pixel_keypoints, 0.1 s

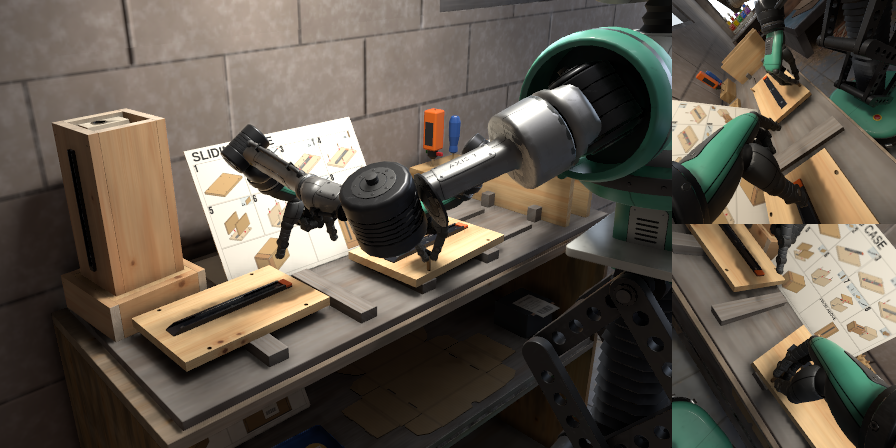R 182 58 1264, 9 94 33, -90 -6 42, 0, tips 15 39 124, 24 53 125, 6 50 125, -10 41 61, -21 40 55. L -50 35 1178, 3 92 39, -79 25 -55, 72, tips 15 13 123, 15 -106 124, 6 -44 74, -10 -40 66, -21 -39 59. Base. Camera 1454, -3 -92 -38

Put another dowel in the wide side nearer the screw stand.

R589458500t501504499i499497499m501499500r500500500l500500500 L469434500449539499493517501t500500500i500500500m500500499l500500500 B500500500
